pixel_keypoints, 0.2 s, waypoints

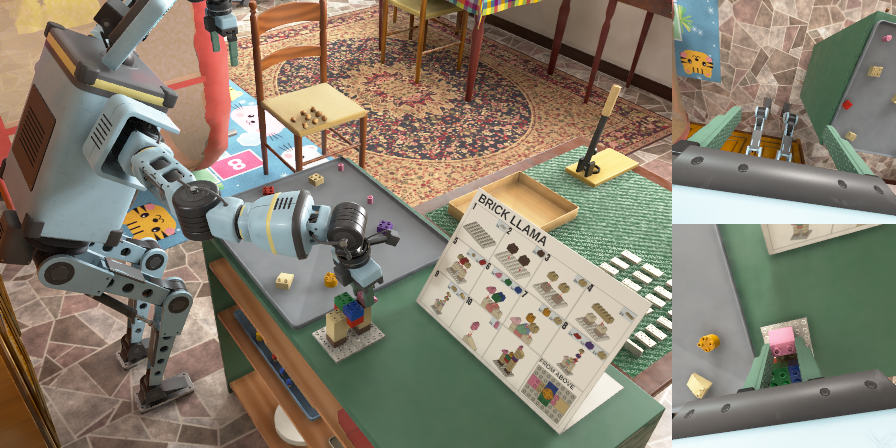R 58 151 1312, 18 70 69, 56 51 -66, 30. L -316 -483 1772, 0 79 62, 54 52 -66, 110. Base. Camera 1036, 0 -78 -62

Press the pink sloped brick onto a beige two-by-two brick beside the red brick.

R519553503525604496529612511 L385184499400258499381235499 B500500500
